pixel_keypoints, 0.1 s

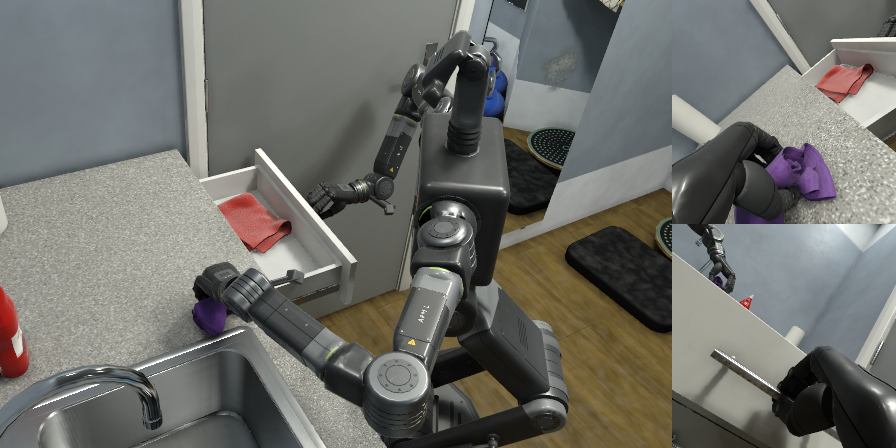R -64 -15 1781, -75 67 -1, -41 -47 -78, 0, tips 15 39 123, 20 46 123, 4 45 121, -12 46 121, -28 53 110. L -222 152 1338, -21 60 77, 46 76 -46, 20, tips 16 -26 124, 21 -61 125, 4 -60 125, -13 -57 122, -28 -56 109. Base. Camera 1920, 9 -77 -64

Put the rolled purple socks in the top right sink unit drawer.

R509442498477490498473483498t507539477i498484490m501498498r501498499l502495498 L394560498391617500386602495t499496499i500503499m500502500r500502499l500500500 B500500500
